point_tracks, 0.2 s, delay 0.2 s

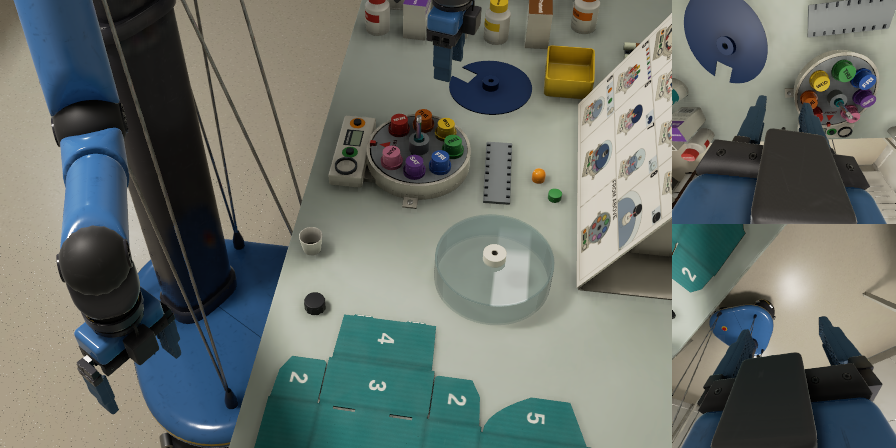R -247 187 1150, 5 66 75, -66 59 -47, 94. L 190 -271 1543, 5 67 74, -41 69 -59, 48. Base. Camera 1113, -5 -66 -75
0: (116.2, 316.0, 1.060)
1: (172.0, 342.7, 1.177)
2: (103.0, 403.0, 1.123)
10: (450.7, 1.8, 1.454)
11: (440.6, 74.2, 1.523)
12: (454.5, 50.4, 1.563)
base: (0.000, 0.000, 0.000)

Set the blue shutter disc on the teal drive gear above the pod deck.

0: (116.6, 315.9, 1.060)
1: (172.2, 342.7, 1.177)
2: (103.3, 402.9, 1.123)
10: (487.1, -19.5, 1.500)
11: (476.3, 51.9, 1.569)
12: (487.7, 28.7, 1.611)
